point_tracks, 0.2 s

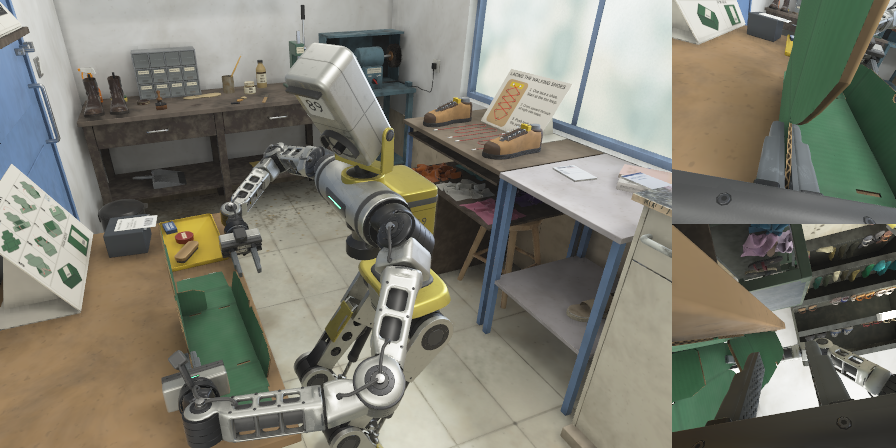R -231 122 1248, 36 71 -60, 92 -19 33, 40. L -292 272 941, -38 -24 89, 92 -20 34, 3. Base. Camera 1563, -1 -88 -48
0: (237.6, 235.7, 1.320)
1: (237.1, 271.1, 1.238)
2: (259.3, 266.1, 1.258)
10: (196.7, 391.7, 0.834)
11: (195.4, 356.7, 0.945)
12: (183.9, 360.0, 0.937)
base: (0.000, 0.000, 0.000)

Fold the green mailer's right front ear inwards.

0: (237.5, 241.2, 1.303)
1: (237.5, 277.9, 1.223)
2: (259.8, 272.6, 1.243)
10: (196.7, 391.9, 0.834)
11: (194.8, 357.0, 0.945)
12: (184.6, 359.9, 0.938)
